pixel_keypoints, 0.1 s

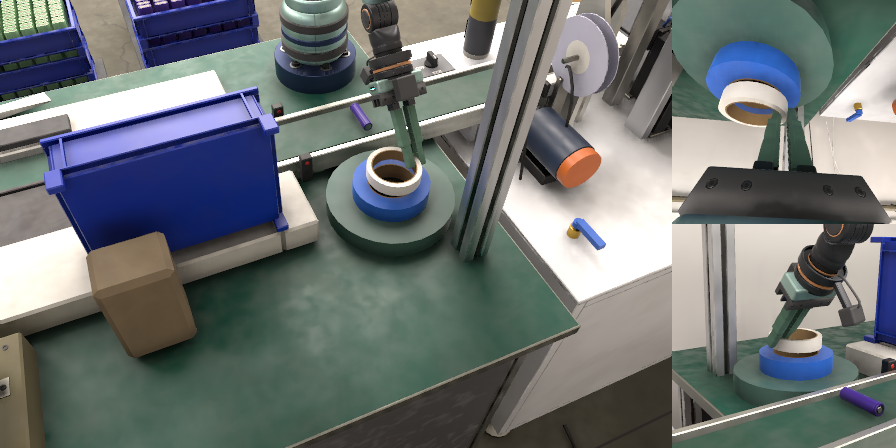R 130 -107 948, 27 94 22, 91 -32 26, 8. Camera 753, 0 -64 -77

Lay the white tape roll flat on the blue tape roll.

R560303508572412508581407506
